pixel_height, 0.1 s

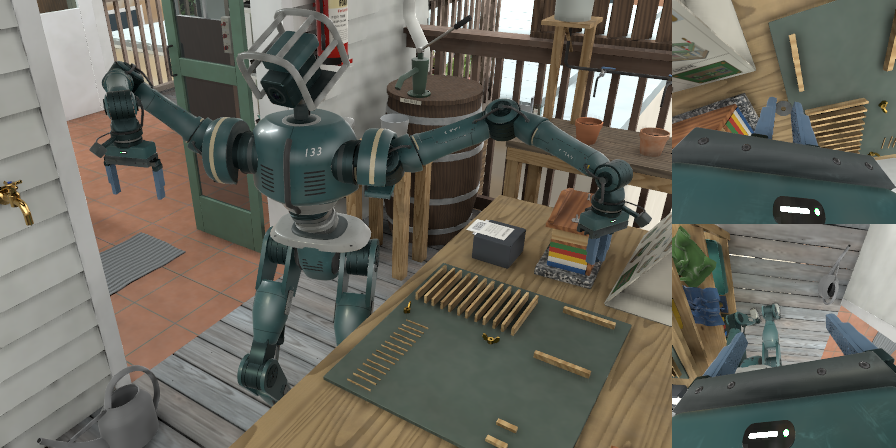R -483 594 1288, 0 100 0, -96 0 29, 110. L 592 757 1211, -1 100 0, -89 -1 -45, 22. Base. Camera 920, -1 47 88, 100 3 0

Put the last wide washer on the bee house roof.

R137190326 L598241174500500500497 B500500500
